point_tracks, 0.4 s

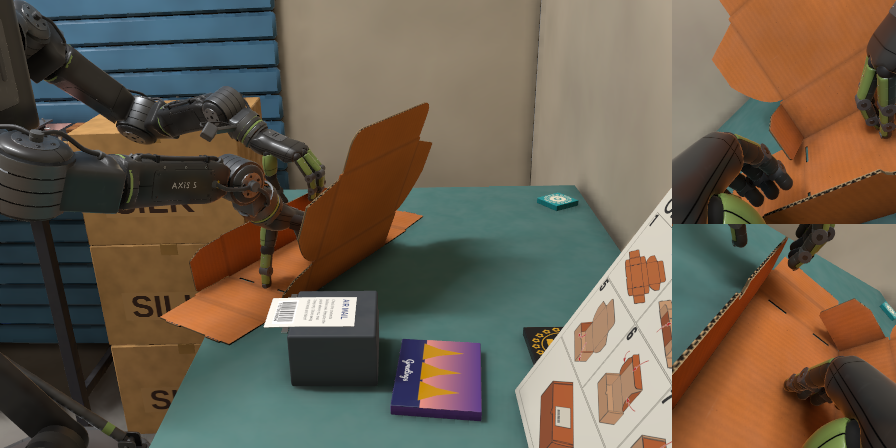R -75 73 1165, 8 91 40, 63 -35 69, 96, tips 15 -12 122, 21 104 125, 4 106 125, -12 107 122, -28 105 102. L -73 -53 1312, 28 92 28, -89 14 44, 48, tips 15 -15 124, 21 -78 125, 4 -78 125, -12 -79 122, -28 -81 109. Base. Camera 1297, -5 -93 -38
0: (282.7, 200.2, 1.117)
1: (266.5, 280.1, 1.125)
2: (313.1, 252.8, 1.205)
3: (0.015, -0.012, 0.122)
4: (0.021, 0.104, 0.125)
5: (0.004, 0.106, 0.125)
6: (-0.012, 0.107, 0.122)
7: (-0.028, 0.105, 0.102)
10: (277.7, 135.3, 1.279)
11: (281.7, 198.1, 1.327)
12: (312.2, 192.6, 1.297)
13: (0.015, -0.015, 0.124)
14: (0.021, -0.078, 0.125)
15: (0.004, -0.078, 0.125)
16: (-0.012, -0.079, 0.122)
17: (-0.028, -0.081, 0.109)
base: (0.000, 0.000, 0.000)

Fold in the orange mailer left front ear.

0: (282.9, 207.1, 1.122)
1: (267.2, 285.6, 1.130)
2: (310.1, 260.9, 1.206)
3: (0.011, -0.007, 0.123)
4: (0.021, 0.106, 0.124)
5: (0.005, 0.100, 0.127)
6: (-0.013, 0.107, 0.121)
10: (329.0, 120.2, 1.310)
11: (312.6, 176.3, 1.373)
12: (342.9, 182.6, 1.345)
13: (0.015, -0.016, 0.124)
17: (-0.028, -0.080, 0.109)
